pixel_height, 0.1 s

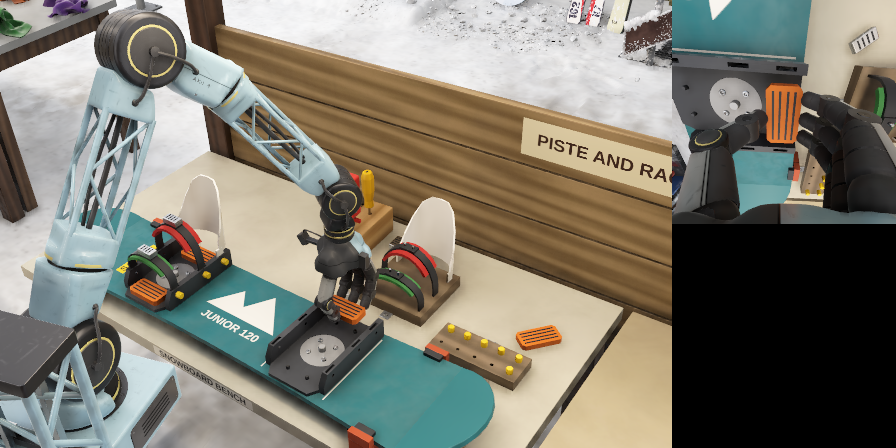R -51 1116 1285, 0 100 -1, 60 1 80, 41, tips 0 -34 176, 30 30 178, 0 30 178, -30 30 178. Base. Camera 1239, -4 58 81, 100 6 0

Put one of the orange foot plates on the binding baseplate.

R345310105500502500485t500511497i500494499m500495499r500494499 B500500500
